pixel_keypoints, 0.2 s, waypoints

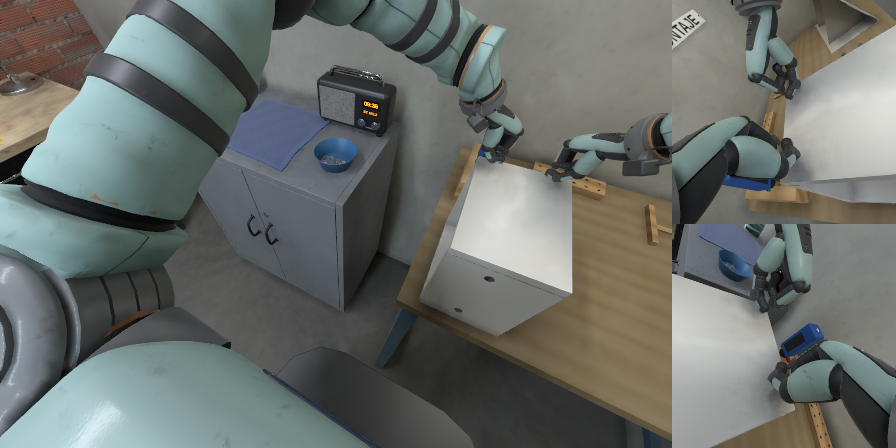R 394 -74 461, 4 61 79, -21 -77 61, 0, tips 29 54 86, 17 35 53, 5 34 54. L 286 -122 498, 2 60 80, -100 8 -4, 0, tips 29 -54 86, 18 -35 53, 4 -34 54. Base. Head 29 50. Camera 561, -3 -60 -80

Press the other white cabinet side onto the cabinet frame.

R767358524720453520712442519t500500500i500500500m500500500 L678328525641417520650416520t500500500i500500501m501500499 B500500500 E501500
